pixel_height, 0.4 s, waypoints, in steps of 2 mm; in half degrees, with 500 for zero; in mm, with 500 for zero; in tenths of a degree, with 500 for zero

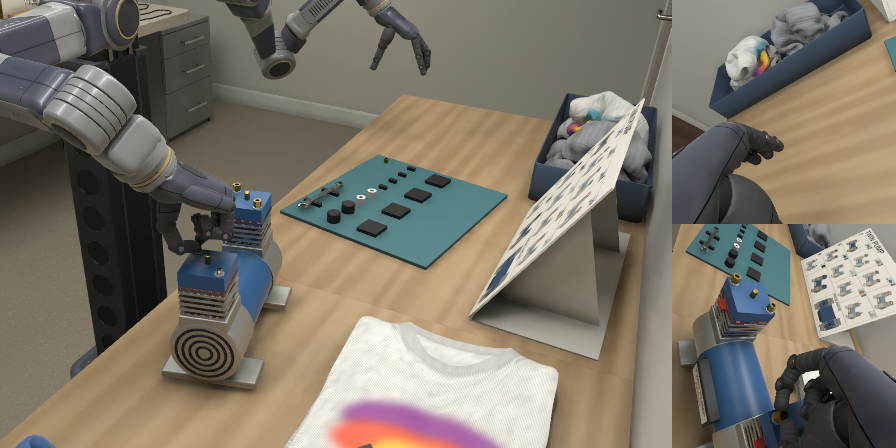R -149 447 723, 0 100 0, 81 0 59, 0, tips 10 37 107, 24 54 109, 7 45 69, -10 42 62, -21 41 56. L 170 451 1583, 0 100 0, -99 0 15, 96, tips 15 12 123, 21 -106 124, 4 -106 125, -13 -107 122, -28 -104 102. Base. Camera 1425, 2 49 87, 100 -5 0

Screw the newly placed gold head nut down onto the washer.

R198249489500500500501t506505497i497495497m500500499r500500500l500500500 L398067487500501500500 B500500500
